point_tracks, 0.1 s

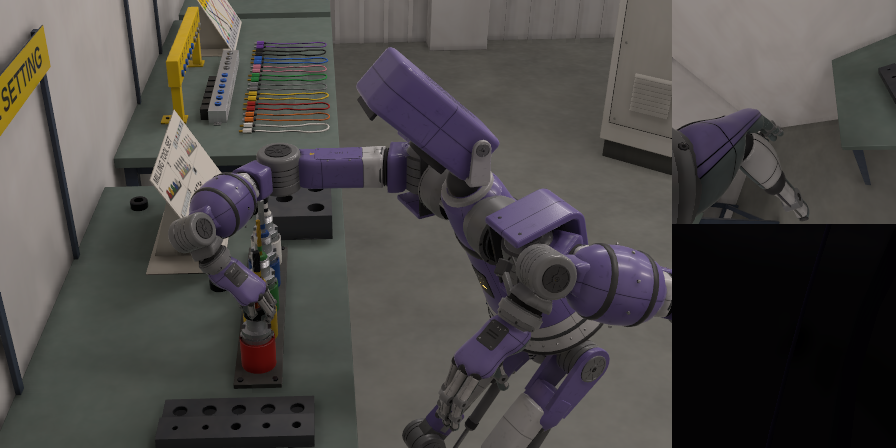R -166 169 1818, 7 61 79, 82 41 -39, 47, tips 15 16 125, 24 78 125, 6 78 125, -10 40 66. L 205 260 1327, 1 87 50, 83 -28 48, 96, tips 15 12 123, 21 -106 124, 4 -106 125, -13 -107 122. Base. Camera 1217, -1 -86 -50
0: (244.7, 272.2, 1.724)
1: (240.7, 298.4, 1.832)
2: (266.5, 313.0, 1.805)
3: (0.015, 0.016, 0.125)
4: (0.024, 0.078, 0.125)
5: (0.006, 0.078, 0.125)
6: (-0.010, 0.040, 0.066)
10: (478.5, 332.6, 1.267)
11: (501.8, 382.9, 1.355)
12: (442.7, 412.3, 1.300)
13: (0.015, 0.012, 0.123)
14: (0.021, -0.106, 0.124)
15: (0.004, -0.106, 0.125)
16: (-0.013, -0.107, 0.122)
base: (0.000, 0.000, 0.000)

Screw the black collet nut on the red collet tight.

0: (250.3, 272.3, 1.724)
1: (242.0, 301.2, 1.824)
2: (265.1, 309.8, 1.813)
3: (0.015, 0.023, 0.124)
4: (0.024, 0.075, 0.125)
5: (0.006, 0.075, 0.124)
6: (-0.010, 0.040, 0.065)
10: (478.5, 332.5, 1.268)
11: (501.7, 382.7, 1.355)
12: (442.6, 412.1, 1.300)
